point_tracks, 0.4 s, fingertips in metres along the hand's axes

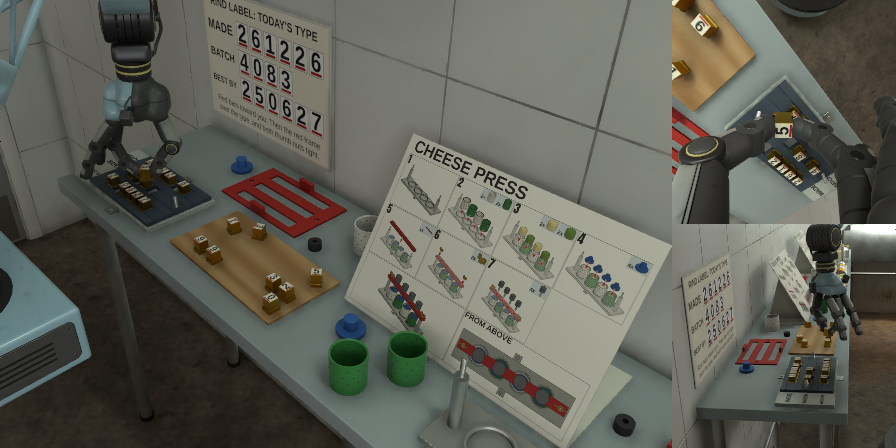R -360 -110 1235, -6 83 55, -100 -4 -4, 12, tips 0 -19 175, 30 100 174, 0 16 177, -30 94 176. Camera 735, 1 -83 -56
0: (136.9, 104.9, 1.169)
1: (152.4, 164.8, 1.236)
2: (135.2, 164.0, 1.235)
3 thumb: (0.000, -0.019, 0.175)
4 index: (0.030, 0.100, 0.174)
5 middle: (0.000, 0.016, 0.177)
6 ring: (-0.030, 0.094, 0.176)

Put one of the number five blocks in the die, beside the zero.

0: (109.8, 100.5, 1.257)
1: (122.7, 155.8, 1.326)
2: (112.9, 158.0, 1.315)
3 thumb: (0.000, 0.005, 0.164)
4 index: (0.030, 0.096, 0.176)
5 middle: (0.000, -0.020, 0.157)
